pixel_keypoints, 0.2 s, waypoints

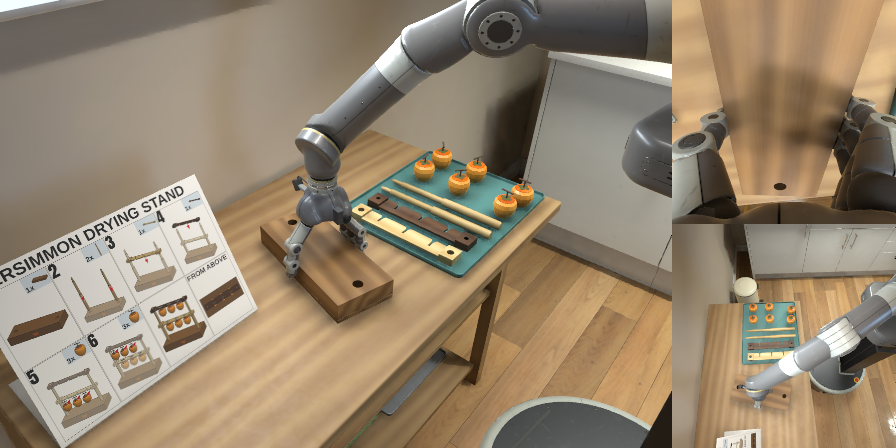R -28 67 1241, -1 81 58, 82 -33 46, 135, tips 0 -80 177, 30 78 179, 0 78 178, -30 78 178. Camera 1622, 1 -81 -58

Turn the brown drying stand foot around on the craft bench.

R486477500455564499516525501t500498500i500503500m500503500r500503500
